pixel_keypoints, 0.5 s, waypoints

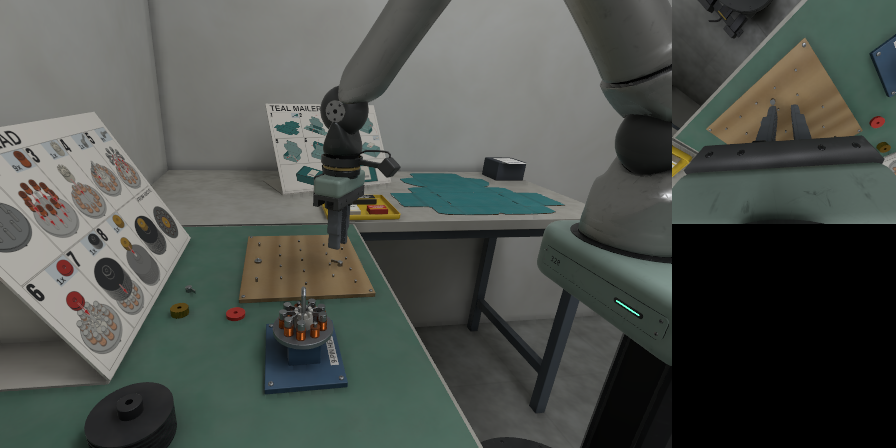R 4 28 673, -4 94 34, -43 29 -85, 20. Base. Camera 1133, 4 -94 -35

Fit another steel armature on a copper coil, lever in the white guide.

R507434536509522533499533535
